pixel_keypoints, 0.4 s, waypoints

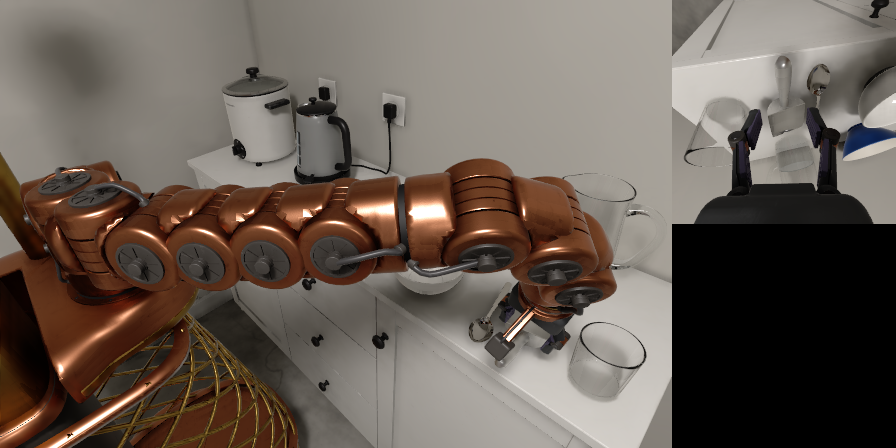R 296 161 591, 21 55 81, -66 -53 54, 58. Camera 570, -7 -82 -57

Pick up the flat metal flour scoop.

R704616524703678531671642510
